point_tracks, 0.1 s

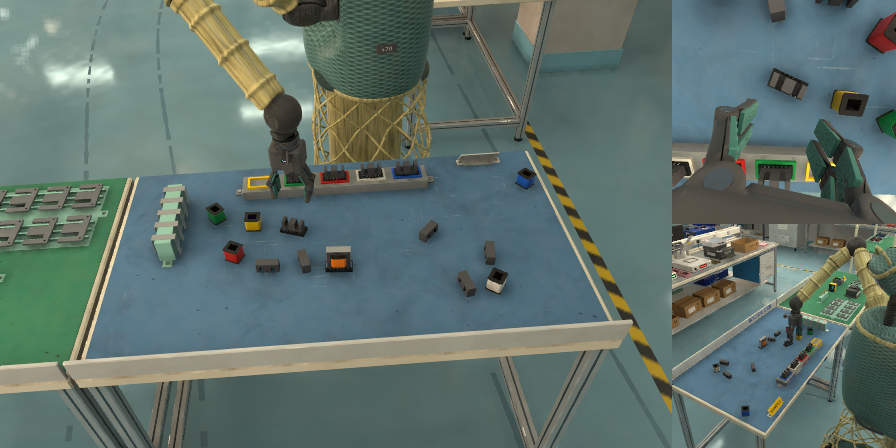R -111 -84 1425, 4 71 70, -98 -11 16, 74. Base. Camera 1027, -4 -71 -70
0: (286.7, 152.0, 1.341)
1: (309.3, 191.7, 1.418)
2: (273.6, 188.1, 1.433)
base: (0.000, 0.000, 0.000)

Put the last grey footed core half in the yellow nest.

0: (285.5, 166.5, 1.323)
1: (308.0, 207.4, 1.396)
2: (272.9, 201.3, 1.417)
